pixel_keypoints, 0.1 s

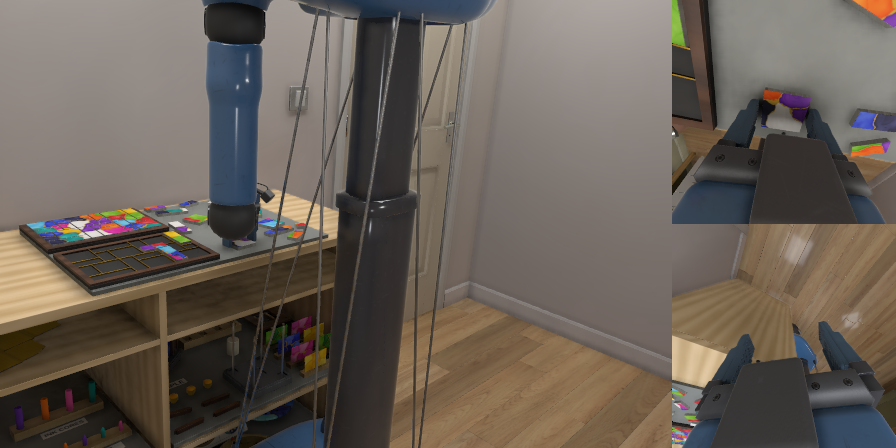R 171 -196 1977, -7 95 30, 99 10 -11, 94. L -249 38 1489, -7 95 30, 67 -18 72, 70. Base. Camera 532, 6 -95 -30

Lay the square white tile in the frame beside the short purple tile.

L404454500414516496393525504
